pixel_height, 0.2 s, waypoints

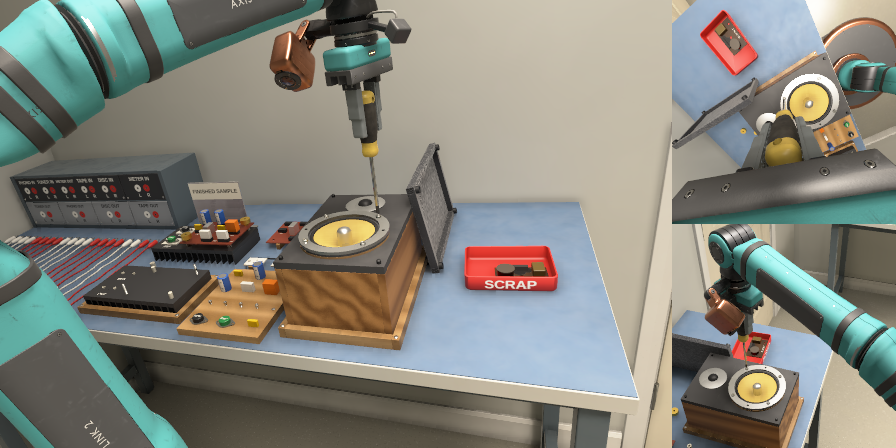R 24 166 706, 0 100 0, -60 0 -80, 33. Camera 476, -6 42 91, 99 15 0

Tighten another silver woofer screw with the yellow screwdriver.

R366126309500429500490
